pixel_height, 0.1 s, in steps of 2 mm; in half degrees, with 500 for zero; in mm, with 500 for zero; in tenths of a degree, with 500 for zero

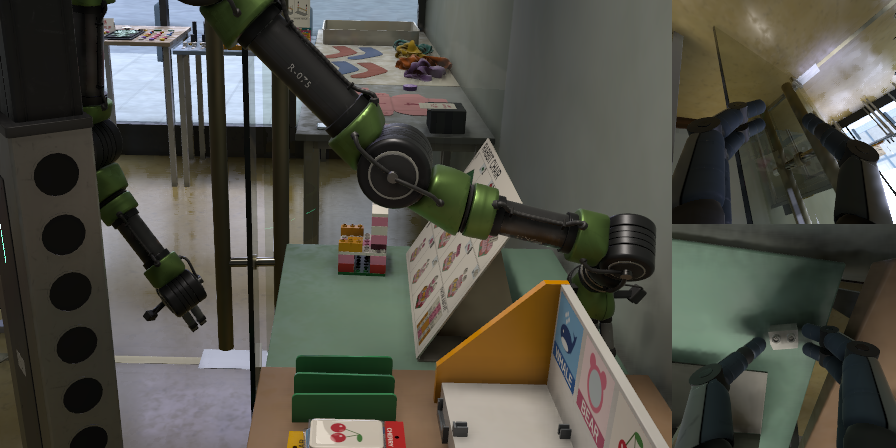R 401 649 1059, -1 100 0, 20 0 -98, 40, tips 0 -29 145, 12 28 147, -12 28 146. L -324 858 1570, 8 78 62, -67 -42 61, 41, tips 0 29 145, 12 -28 147, -12 -28 147. Base. Camera 1436, 1 37 93, 100 -2 0

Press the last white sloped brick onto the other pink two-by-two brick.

R579363389500500500499t500500500i500500500m500500500 L187312289500500500501t500500500i500499500m500499500 B500500500
